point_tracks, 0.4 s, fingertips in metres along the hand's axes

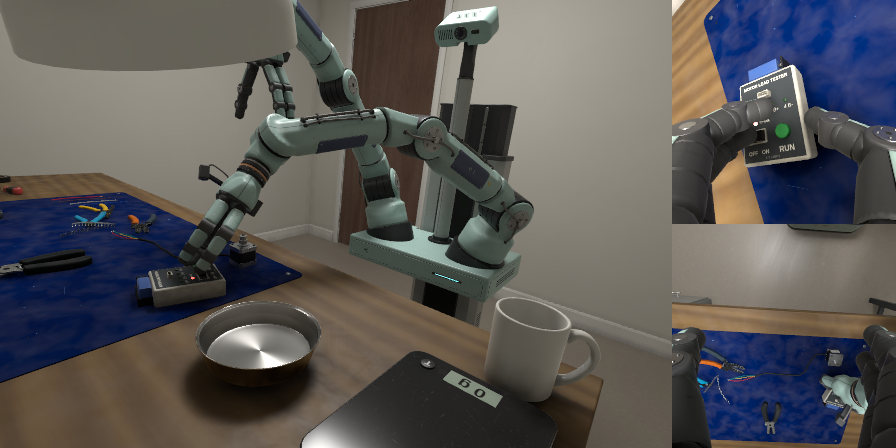R -185 -276 906, -7 96 26, 75 23 -63, 152, tips 0 -92 177, 15 90 178, -15 90 178. L -245 61 636, -45 82 -35, -42 15 89, 39, tips 0 32 176, 15 -19 174, -15 -40 177. Camera 291, 7 -96 -26
0: (261.3, 59.0, 0.874)
1: (240.0, 110.2, 0.960)
2: (283.2, 112.8, 0.852)
3 thumb: (0.000, -0.092, 0.177)
4 index: (0.015, 0.090, 0.178)
5 middle: (-0.015, 0.090, 0.178)
10: (231.8, 202.7, 0.679)
11: (192.5, 259.2, 0.663)
12: (195.2, 256.8, 0.610)
13 thumb: (0.000, 0.032, 0.176)
14 index: (0.015, -0.019, 0.174)
15 middle: (-0.015, -0.040, 0.177)

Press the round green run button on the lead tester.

0: (261.3, 58.9, 0.874)
1: (240.0, 110.1, 0.960)
2: (283.2, 112.8, 0.852)
10: (232.7, 191.0, 0.670)
11: (189.6, 243.4, 0.683)
12: (194.6, 247.9, 0.601)
13 thumb: (0.000, 0.046, 0.177)
14 index: (0.015, -0.043, 0.178)
15 middle: (-0.015, -0.052, 0.178)
